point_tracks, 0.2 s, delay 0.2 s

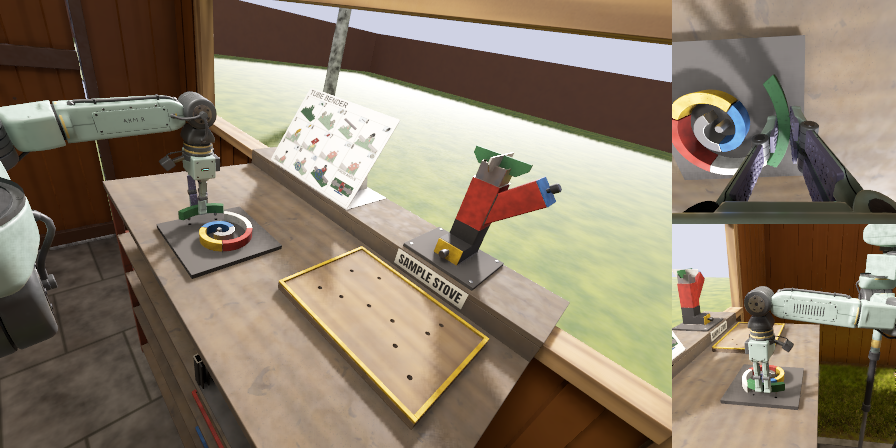R -358 -48 829, -18 85 50, -62 -49 61, 14. Base. Camera 494, 17 -85 -50
0: (197.9, 162.1, 0.769)
1: (202.0, 207.9, 0.819)
2: (197.4, 202.1, 0.840)
base: (0.000, 0.000, 0.000)

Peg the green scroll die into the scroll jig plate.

0: (198.0, 168.1, 0.777)
1: (201.4, 212.0, 0.831)
2: (198.7, 208.4, 0.844)
